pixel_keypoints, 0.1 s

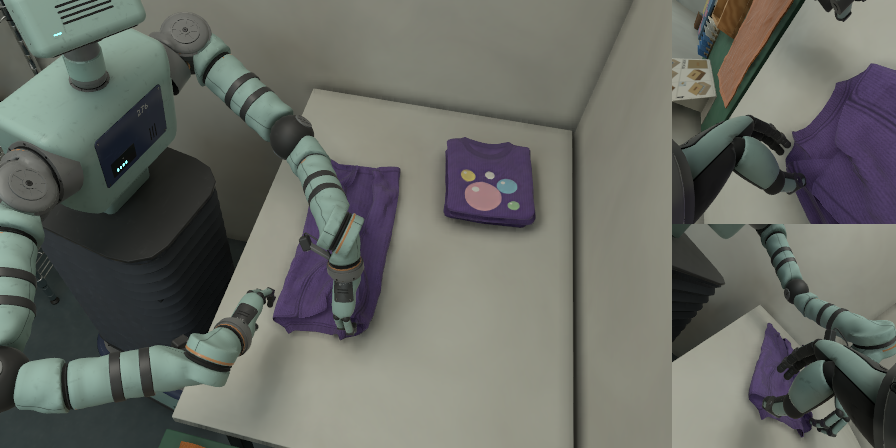R -141 167 1054, 15 30 94, 38 -90 22, 35, tips 12 15 104, 18 63 105, 3 64 105. L 26 169 1100, 22 37 90, 7 -93 37, 37, tips 12 -14 104, 18 -64 105, 3 -64 106. Base. Camera 1018, 0 -62 -79

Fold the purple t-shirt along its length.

R403617500416656499430610501t500500500i500500500m500500500 L498610504514609504510656504t500500500i500501500m500501500 B500500500
